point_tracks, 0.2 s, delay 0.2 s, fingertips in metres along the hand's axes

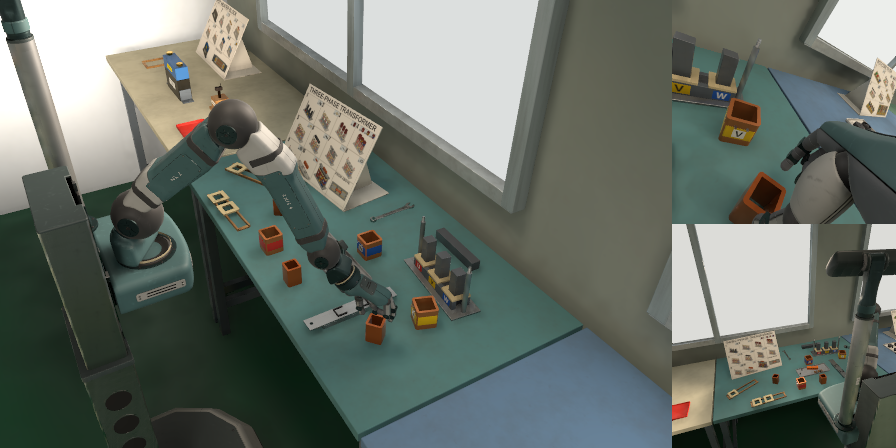R 99 221 1495, 7 70 72, 93 20 -29, 37, tips 15 11 125, 15 82 125, 6 43 74. Base. Camera 1994, -1 -81 -59
0: (373.9, 282.6, 1.409)
1: (364.3, 310.4, 1.504)
2: (386.3, 316.0, 1.487)
3 thumb: (0.015, 0.011, 0.125)
4 index: (0.015, 0.082, 0.125)
5 middle: (0.006, 0.043, 0.074)
base: (0.000, 0.000, 0.000)

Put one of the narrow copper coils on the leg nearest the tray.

0: (373.4, 293.0, 1.430)
1: (363.9, 319.4, 1.525)
2: (385.7, 325.2, 1.508)
3 thumb: (0.015, 0.012, 0.124)
4 index: (0.015, 0.083, 0.125)
base: (0.000, 0.000, 0.001)
